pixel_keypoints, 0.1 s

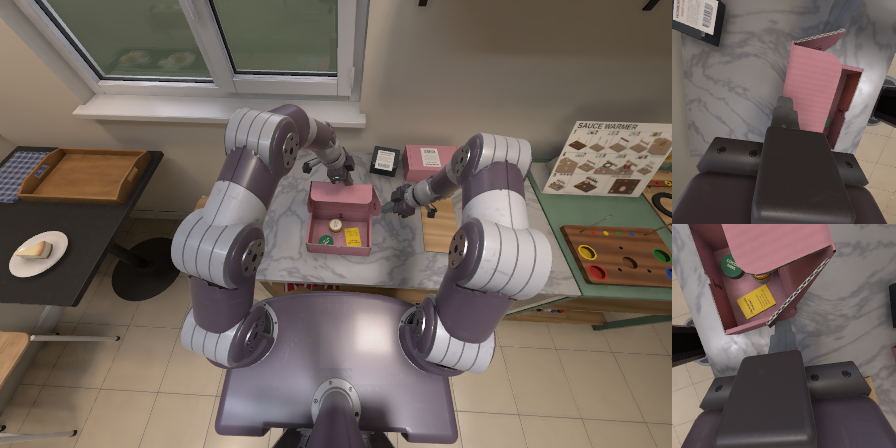R 170 -52 844, -53 23 82, 23 -89 39, 0. L 41 -141 800, 35 35 87, -6 94 -35, 0. Base. Camera 865, 0 -51 -86

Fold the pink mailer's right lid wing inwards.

R565467509538482505539475505 L499409515511443512511436512 B500500500
